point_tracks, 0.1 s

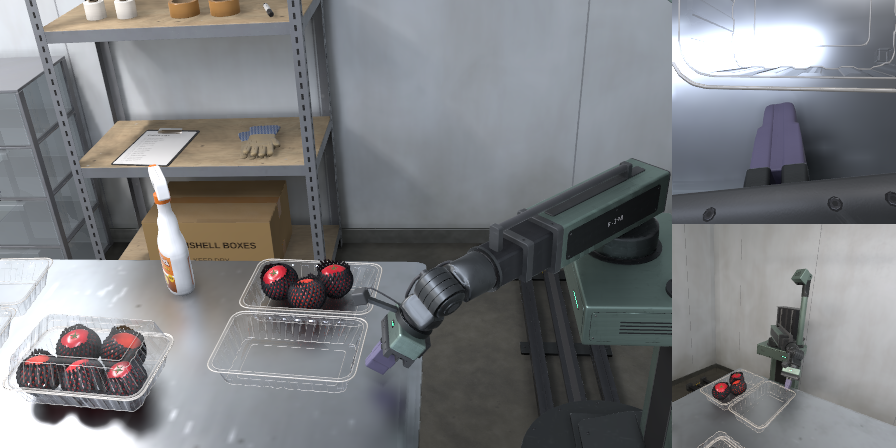R 74 246 1332, -54 73 43, 2 -50 87, 0. Base. Camera 913, -7 -86 -50
0: (416.5, 316.5, 1.280)
1: (377.0, 365.9, 1.323)
2: (376.7, 358.4, 1.340)
base: (0.000, 0.000, 0.000)

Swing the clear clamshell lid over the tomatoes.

0: (412.3, 316.4, 1.280)
1: (370.7, 364.2, 1.323)
2: (370.7, 356.6, 1.341)
